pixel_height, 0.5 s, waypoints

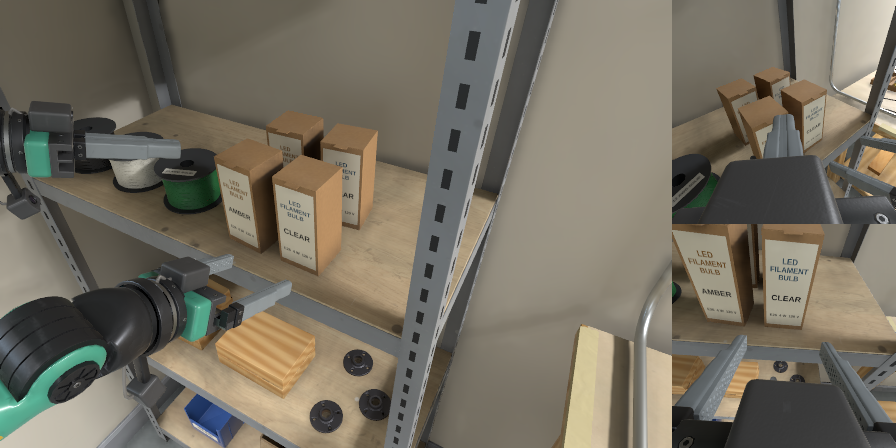R -102 379 377, 44 46 77, 87 1 -50, 80. L -199 248 459, 87 27 41, 42 0 -91, 0. Base. Camera 450, 0 62 78, 100 0 0

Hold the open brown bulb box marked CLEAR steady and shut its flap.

done
